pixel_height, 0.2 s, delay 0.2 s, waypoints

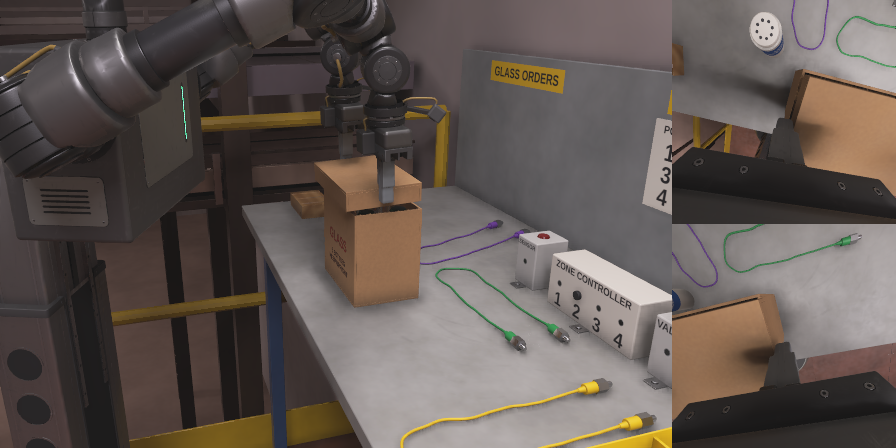R 83 292 978, 4 100 4, 30 3 -95, 0. L 19 284 1182, 3 100 6, 31 4 -95, 0. Base. Camera 504, 0 33 94, 100 0 0

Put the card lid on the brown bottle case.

R389198202504499498500 L350164213500500499501 B500500499
